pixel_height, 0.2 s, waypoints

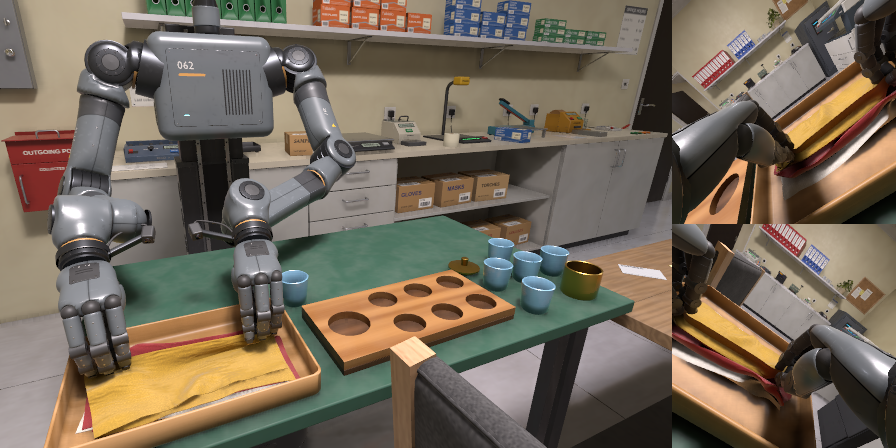R -282 339 425, 21 94 -28, 43 -35 -83, 0, tips 17 41 122, 24 57 123, 6 57 124, -13 53 121. L -119 343 495, 8 94 -34, -34 35 88, 0, tips 16 -40 125, 24 -53 126, 6 -53 125, -13 -48 121. Base. Camera 381, 0 34 94, 100 -1 0

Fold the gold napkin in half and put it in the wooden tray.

R117358042t501502500i500498500m500499500r500502500 L253329038500500500501t502489496i499507497m500502498r500498500 B500500500
